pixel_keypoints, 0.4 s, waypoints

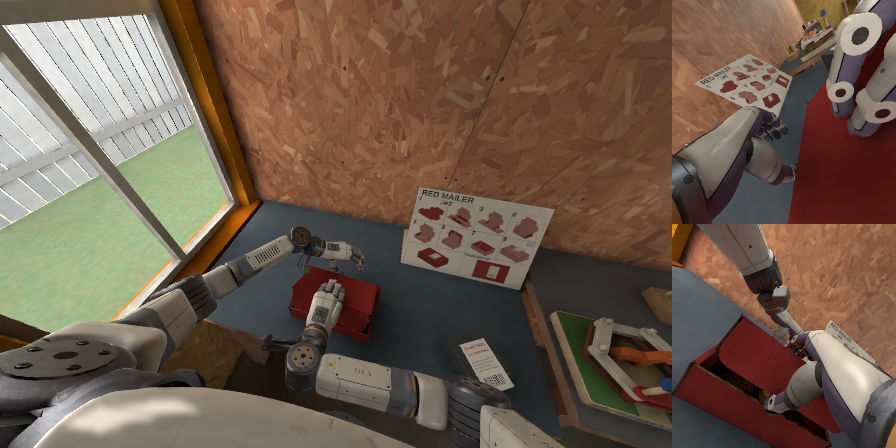R -31 233 660, 14 24 96, 23 -95 21, 85, tips 15 1 125, 21 96 126, 4 104 126, -13 98 122, -28 98 106. L 50 162 787, 38 69 62, -93 31 22, 52, tips 18 -13 125, 21 -80 126, 4 -80 125, -13 -81 122, -27 -83 109. Camera 749, 0 -70 -72

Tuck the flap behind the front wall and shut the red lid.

R486598550486634520496577547t500494499i500502499m500494500r500501500l500501499 L500536499503572501524563498t500501500i500500500m500500500r500500500l500501500
